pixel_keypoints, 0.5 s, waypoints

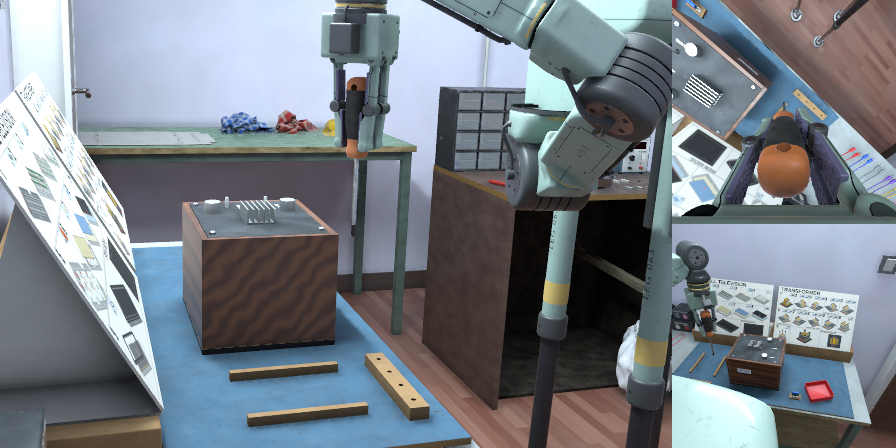R 26 -114 1021, -3 97 23, 85 15 -51, 29. Base. Camera 441, 4 -97 -24

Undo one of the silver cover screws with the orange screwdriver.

R497209544493347540495349546 B500500500
